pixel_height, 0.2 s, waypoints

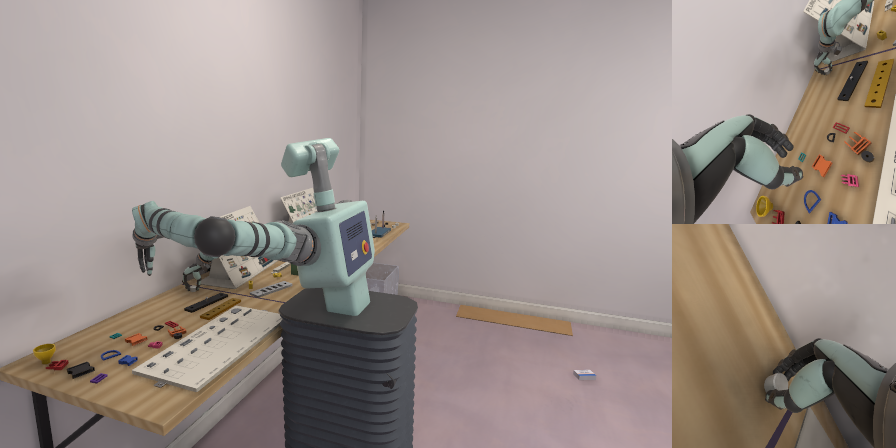R -572 670 1759, 2 99 12, -99 0 14, 19, tips 13 23 105, 20 54 106, 5 55 105. L -548 436 1286, 0 100 0, 62 0 -78, 23, tips 12 -22 105, 20 -57 105, 6 -57 105. Base. Camera 687, 0 22 97, 100 -1 0

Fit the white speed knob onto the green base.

R192282035500500500485t500507498i500496499m500498499 L147269251500500500499t500500500m500500500 B500500500
